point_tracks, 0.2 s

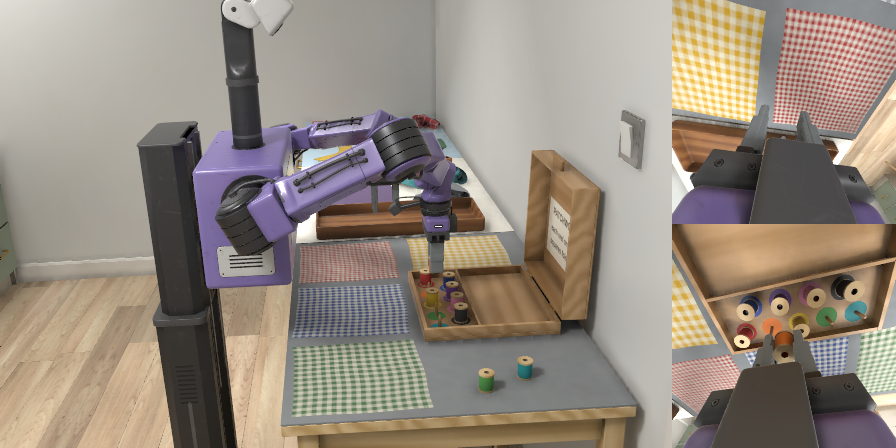R 224 90 1675, 5 94 34, 1 34 -94, 27. L 128 -44 1934, 6 94 34, -100 5 2, 42. Base. Camera 762, -5 -94 -34
0: (434.4, 212.5, 1.634)
1: (433.3, 259.0, 1.697)
2: (436.2, 267.2, 1.653)
10: (382.8, 161.1, 1.893)
11: (372.4, 206.5, 1.935)
12: (396.3, 205.2, 1.934)
base: (0.000, 0.000, 0.000)

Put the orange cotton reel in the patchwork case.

0: (427.4, 214.0, 1.660)
1: (426.7, 260.1, 1.720)
2: (429.0, 267.2, 1.681)
10: (382.7, 161.0, 1.893)
11: (372.4, 206.5, 1.934)
12: (396.3, 205.1, 1.933)
base: (0.000, 0.000, -0.001)
